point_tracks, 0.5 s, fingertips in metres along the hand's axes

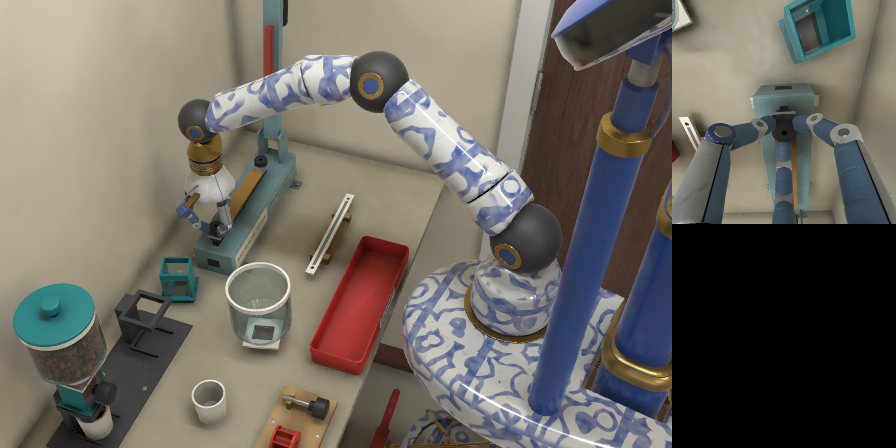R -231 2 1604, 1 71 70, -59 -56 58, 21, tips 0 -18 146, 17 10 146, -16 9 146. Base. Camera 2022, -1 -71 -71
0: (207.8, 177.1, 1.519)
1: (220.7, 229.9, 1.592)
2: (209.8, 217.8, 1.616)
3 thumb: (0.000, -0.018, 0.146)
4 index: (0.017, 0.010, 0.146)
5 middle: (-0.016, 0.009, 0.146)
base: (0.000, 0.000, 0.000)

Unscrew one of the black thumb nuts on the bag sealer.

0: (207.4, 176.7, 1.519)
1: (222.0, 222.3, 1.605)
2: (208.3, 224.8, 1.601)
3 thumb: (0.000, -0.004, 0.139)
4 index: (0.000, -0.001, 0.137)
5 middle: (0.001, 0.000, 0.137)
